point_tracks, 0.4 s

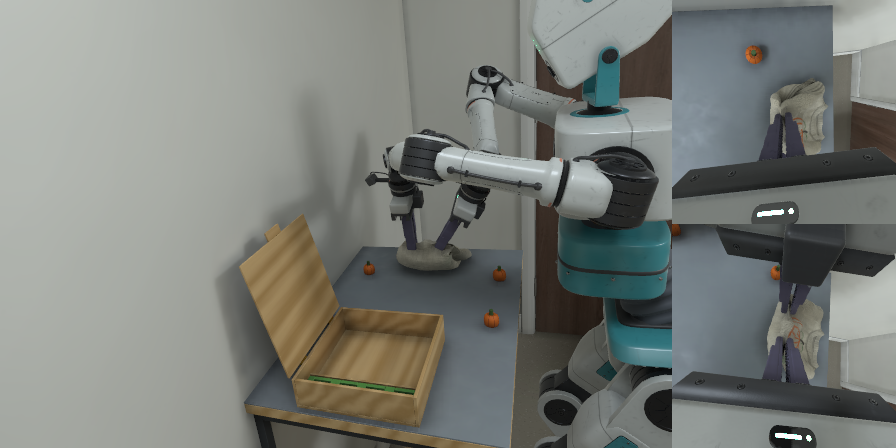R 277 50 1276, -28 71 64, 32 -56 76, 7. L 206 53 1310, 21 82 53, 31 -57 76, 6. Base. Camera 609, -14 -93 -34
0: (460.5, 208.8, 1.199)
1: (439.4, 245.1, 1.266)
2: (441.0, 239.1, 1.286)
10: (405.1, 205.2, 1.246)
11: (412.1, 239.7, 1.320)
12: (410.2, 245.5, 1.300)
base: (0.000, 0.000, 0.000)

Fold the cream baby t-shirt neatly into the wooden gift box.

0: (460.1, 216.9, 1.192)
1: (438.6, 253.9, 1.255)
2: (440.3, 248.0, 1.277)
10: (404.3, 212.6, 1.241)
11: (411.0, 248.4, 1.310)
12: (408.9, 254.2, 1.288)
